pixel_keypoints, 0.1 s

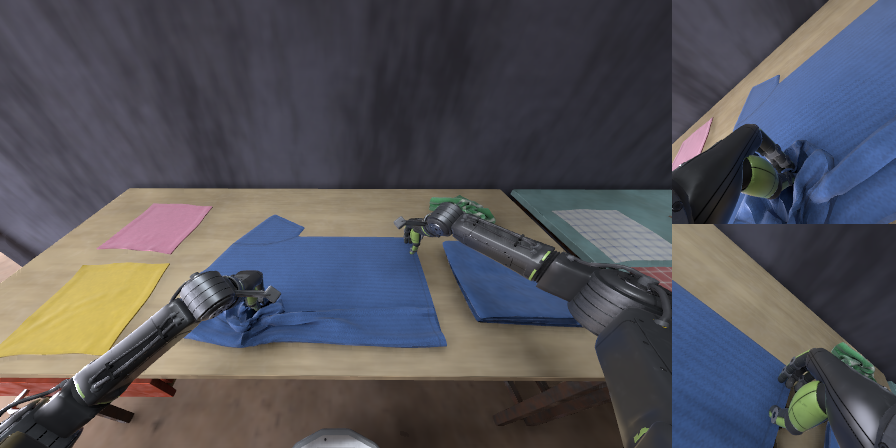R 246 71 743, -1 77 64, -1 -64 77, 33, tips 15 23 124, 21 71 126, 4 71 125, -12 72 121, -27 74 109. L -203 205 588, 0 77 64, 0 64 -77, 0, tips 14 -36 125, 21 -50 126, 5 -51 126, -12 -47 122, -28 -49 109. Base. Head 0 40. Camera 1369, 0 -76 -64

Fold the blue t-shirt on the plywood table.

R581488499575541494571520505t500500500i500500500m500501500r500499500l500499500 L408563485418614482421600493t505463481i497521490m500510495r500500500l500500500 B500500500 E500500
